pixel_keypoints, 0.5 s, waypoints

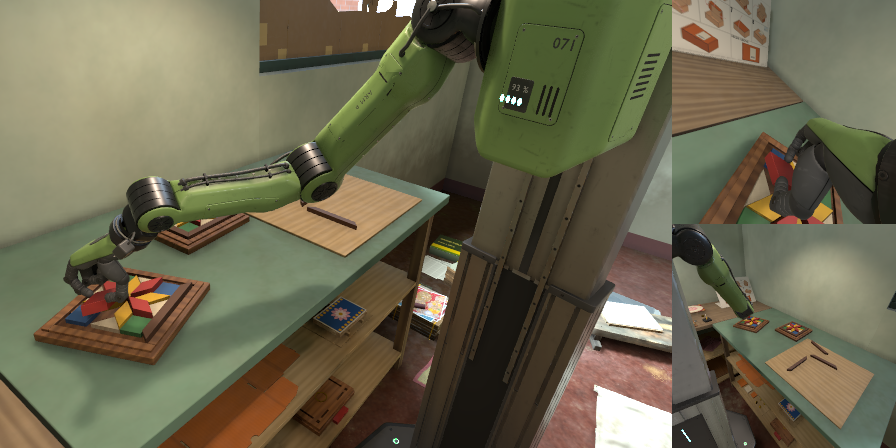R -409 131 754, -12 89 44, -98 -18 10, 13, tips 17 27 107, 18 65 108, 6 44 64, -10 42 57. Base. Camera 572, 9 -88 -47

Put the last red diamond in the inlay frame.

R261523523275613521265609520t499503498i501495498m500500500r500498501
